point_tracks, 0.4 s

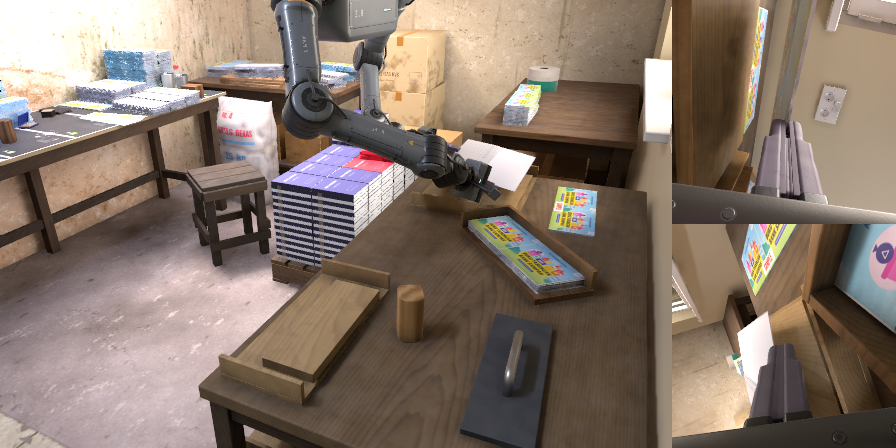R 400 -92 1373, 68 14 72, -32 94 12, 0. L 363 -223 1623, 88 28 -39, 8 -88 -46, 1. Base. Camera 619, -3 -90 -43
0: (467.1, 177.8, 1.287)
1: (491.9, 183.6, 1.372)
2: (489.2, 190.9, 1.374)
10: (417.3, 140.9, 1.669)
11: (454.9, 146.2, 1.618)
12: (453.6, 152.9, 1.628)
base: (0.000, 0.000, 0.000)

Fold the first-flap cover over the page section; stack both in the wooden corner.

0: (473.9, 175.3, 1.331)
1: (497.1, 181.1, 1.417)
2: (494.5, 188.3, 1.419)
10: (416.5, 136.0, 1.664)
11: (454.3, 139.4, 1.610)
12: (453.5, 145.8, 1.619)
